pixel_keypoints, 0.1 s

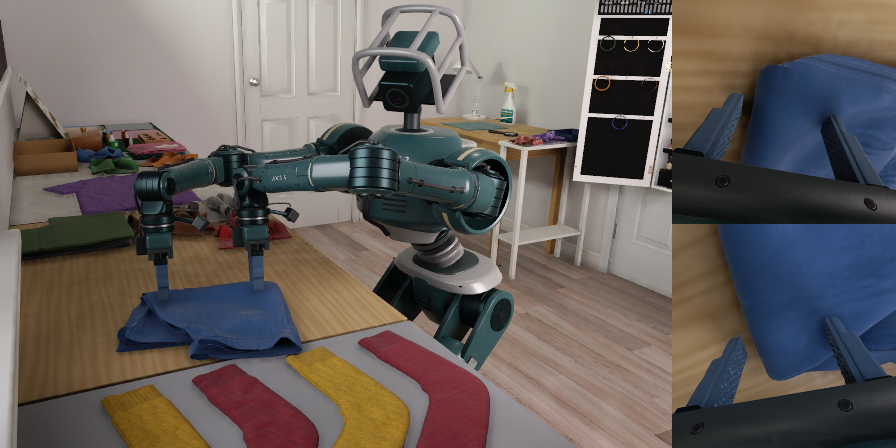R -345 133 1222, 4 99 15, 28 13 -95, 70. L -164 119 1262, 4 99 12, 24 11 -97, 70. Base. Camera 1337, 1 -95 -30

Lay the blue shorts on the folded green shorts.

R323513501 L417502501423595501418582501 B500500500
